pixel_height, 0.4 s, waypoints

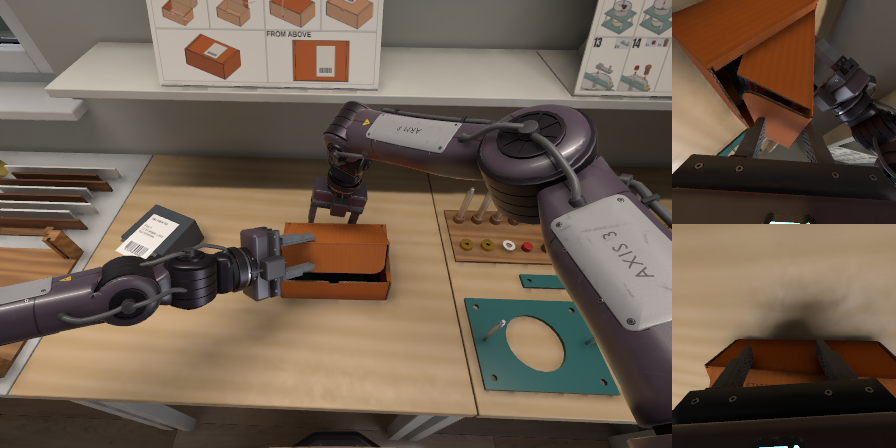R -12 585 471, -21 98 -2, 98 20 -2, 80. L -54 496 332, 72 45 52, 1 -76 64, 46. Base. Head 0 51. Camera 648, 0 78 63, 100 0 0

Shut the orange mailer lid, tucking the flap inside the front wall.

R329223063500500500500 L306258125501499500499 B500500500 E501501
